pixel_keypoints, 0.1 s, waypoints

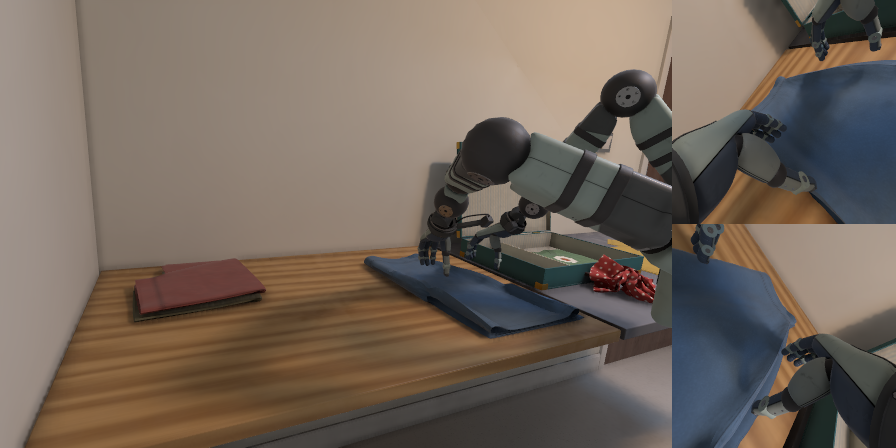R 401 100 1065, -12 97 21, -60 -24 76, 72, tips 13 -3 104, 18 81 105, 4 81 105, -10 82 102. L 249 102 948, 8 97 22, 19 20 -96, 72, tips 13 3 104, 18 -81 105, 3 -81 105, -10 -82 102. Base. Camera 1156, 5 -98 -22

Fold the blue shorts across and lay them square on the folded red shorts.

R659498483669572477637555489t500500500i500500500m500500500r500500500 L587496503599574513583557503t500499500i500500500m500500500r500500500 B500501500
